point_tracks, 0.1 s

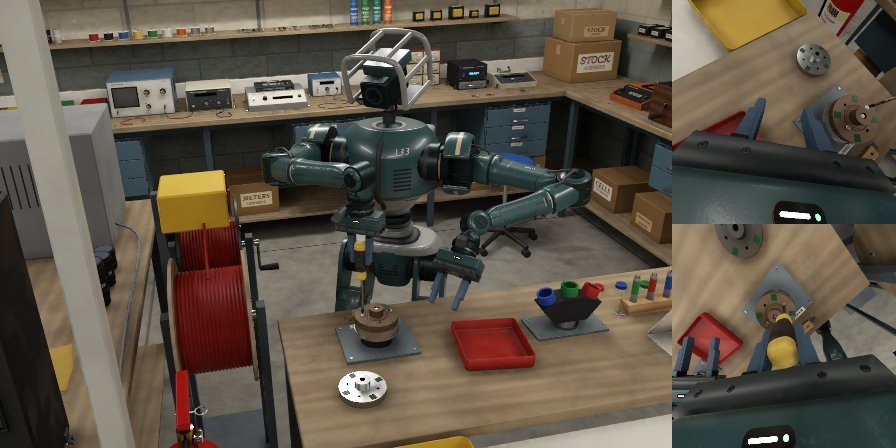R 61 82 1525, 4 91 41, -91 -14 39, 29. L 258 185 1508, -40 89 -21, -79 -23 56, 50. Base. Camera 962, -3 -91 -42
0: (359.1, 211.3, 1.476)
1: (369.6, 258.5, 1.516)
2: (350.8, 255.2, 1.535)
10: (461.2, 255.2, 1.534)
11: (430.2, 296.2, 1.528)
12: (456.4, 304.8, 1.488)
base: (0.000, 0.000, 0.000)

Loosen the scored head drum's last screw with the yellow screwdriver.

0: (358.9, 210.6, 1.477)
1: (362.5, 257.7, 1.519)
2: (357.3, 254.8, 1.534)
10: (461.3, 255.1, 1.534)
11: (430.2, 296.1, 1.528)
12: (456.4, 304.7, 1.489)
